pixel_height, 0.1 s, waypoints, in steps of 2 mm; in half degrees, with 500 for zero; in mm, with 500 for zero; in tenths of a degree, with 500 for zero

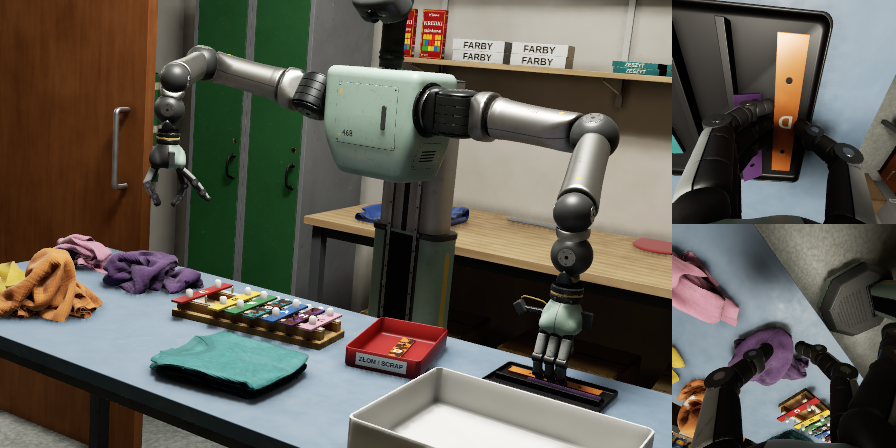R -408 395 2173, 0 100 0, 93 0 37, 24, tips 0 -22 145, 23 102 129, 0 20 147, -23 102 129. L 462 559 1544, -1 100 -1, 56 1 83, 22, tips 0 20 144, 23 -20 147, 0 -20 147, -23 -20 147. Base. Camera 1380, 1 19 98, 100 -8 0

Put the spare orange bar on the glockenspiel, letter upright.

R165199493500499500501t500499500i500500500m500501501r500500500 L555374410500501500498t500501501i500505500m500505500r500505500 B500501500
